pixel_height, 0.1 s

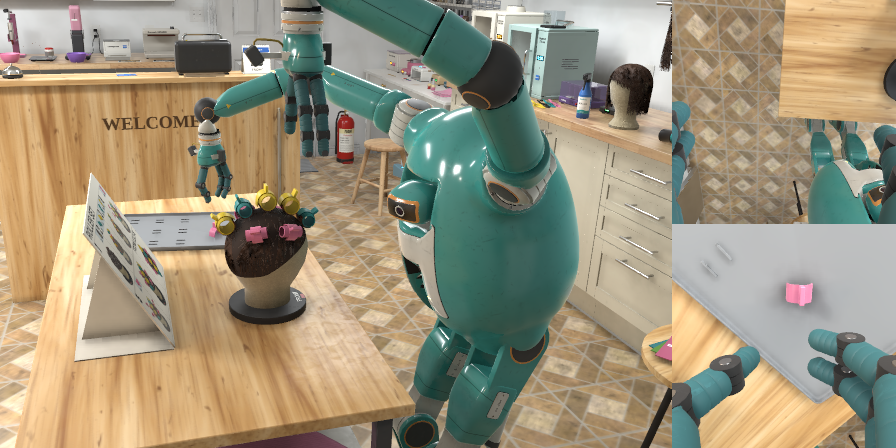R -326 584 1849, 3 100 3, 53 -4 85, 34, tips 0 -26 145, 12 25 147, -12 25 147. L -46 225 1016, 0 100 0, -30 0 95, 126, tips 0 75 145, 12 -74 147, -12 -74 147. Base. Camera 722, 1 34 94, 100 -2 0

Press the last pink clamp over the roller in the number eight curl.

R213202106499506502501t500500500i500500500m500500500 L301134496500500500500 B500500500
